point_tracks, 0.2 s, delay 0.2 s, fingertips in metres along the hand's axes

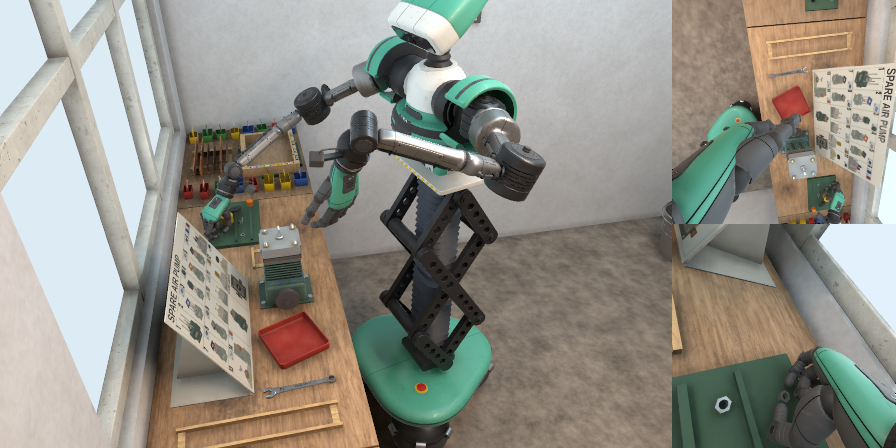R -378 42 1838, 4 83 56, -65 44 -62, 12, tips 17 27 106, 18 66 107, 6 43 74, -10 40 66, -21 39 60. L -53 -62 1178, -62 0 78, -27 -94 -22, 10, tips 69 -88 87, 29 -109 120, 5 -116 127, -18 -110 121, -41 -93 104. Base. Camera 1057, -4 -83 -56
0: (213.5, 204.6, 1.771)
1: (223.2, 233.5, 1.847)
2: (215.6, 238.1, 1.828)
3 thumb: (0.017, 0.027, 0.106)
4 index: (0.018, 0.066, 0.107)
5 middle: (0.006, 0.043, 0.074)
6 ring: (-0.010, 0.040, 0.066)
7 little: (-0.021, 0.039, 0.060)
10: (346.0, 190.8, 1.084)
11: (307.4, 186.6, 1.174)
12: (311.5, 200.1, 1.181)
13 thumb: (0.069, -0.088, 0.087)
14 index: (0.029, -0.109, 0.120)
15 middle: (0.005, -0.116, 0.127)
16 ring: (-0.018, -0.110, 0.121)
17 little: (-0.041, -0.093, 0.104)
base: (0.000, 0.000, 0.000)

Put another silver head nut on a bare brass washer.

0: (213.7, 205.2, 1.772)
1: (222.6, 234.4, 1.847)
2: (216.7, 238.0, 1.832)
3 thumb: (0.017, 0.032, 0.106)
4 index: (0.018, 0.062, 0.107)
10: (345.7, 190.9, 1.084)
11: (307.2, 186.7, 1.175)
12: (311.2, 200.1, 1.181)
13 thumb: (0.068, -0.087, 0.087)
14 index: (0.029, -0.110, 0.120)
15 middle: (0.005, -0.117, 0.127)
17 little: (-0.041, -0.093, 0.105)
